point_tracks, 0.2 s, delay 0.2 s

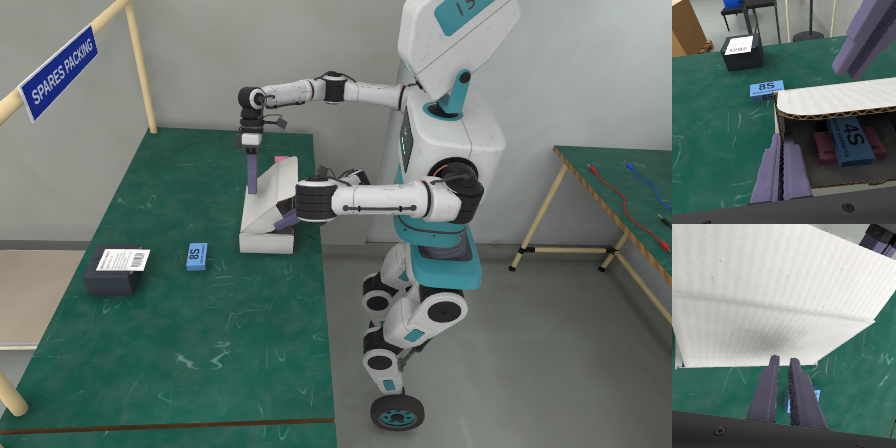R -246 -103 1270, -5 95 30, 11 31 -95, 13. L -163 0 1238, -87 42 27, -10 -67 73, 2. Base. Camera 927, 10 -75 -65
0: (251.4, 147.5, 1.234)
1: (252.0, 187.0, 1.286)
2: (251.2, 189.6, 1.255)
10: (313.8, 205.0, 1.206)
11: (278.3, 220.5, 1.246)
12: (278.3, 225.6, 1.230)
base: (0.000, 0.000, 0.000)

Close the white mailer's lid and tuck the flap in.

0: (252.6, 151.6, 1.243)
1: (253.0, 190.9, 1.293)
2: (252.2, 193.4, 1.262)
10: (313.9, 205.2, 1.206)
11: (278.3, 220.4, 1.247)
12: (278.3, 225.9, 1.229)
